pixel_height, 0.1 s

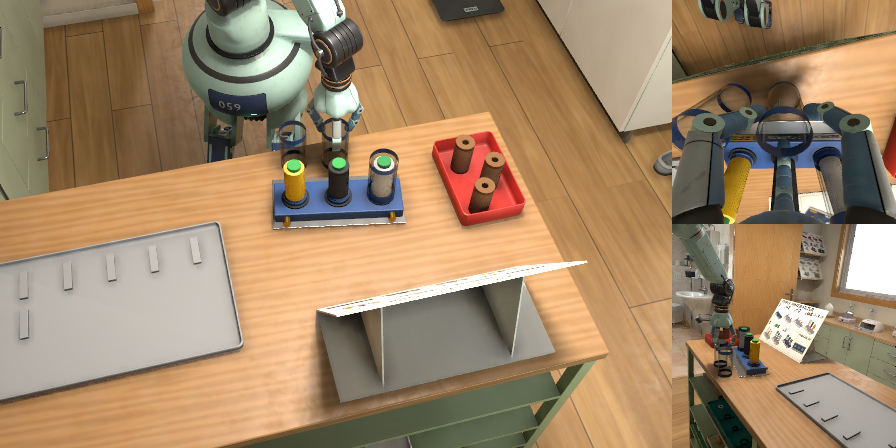R 13 1179 1043, 0 100 0, 89 0 -46, 51, tips 0 -32 146, 29 17 147, -30 17 146. Base. Camera 1276, 1 83 56, 100 -1 0

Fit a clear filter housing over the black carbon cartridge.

R334125117500490500485t500524490i469482483m532482483 B500500500
